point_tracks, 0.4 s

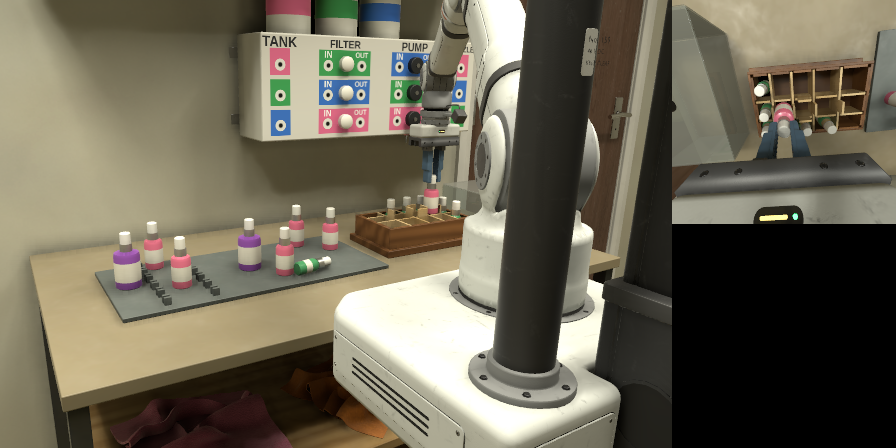R 222 -109 1308, -2 97 25, -86 11 -49, 17. Base. Camera 382, 2 -96 -26
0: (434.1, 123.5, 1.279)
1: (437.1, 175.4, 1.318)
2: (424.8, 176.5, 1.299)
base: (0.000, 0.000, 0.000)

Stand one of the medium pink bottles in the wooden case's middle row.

0: (433.3, 135.3, 1.285)
1: (433.6, 186.8, 1.320)
2: (426.9, 187.5, 1.310)
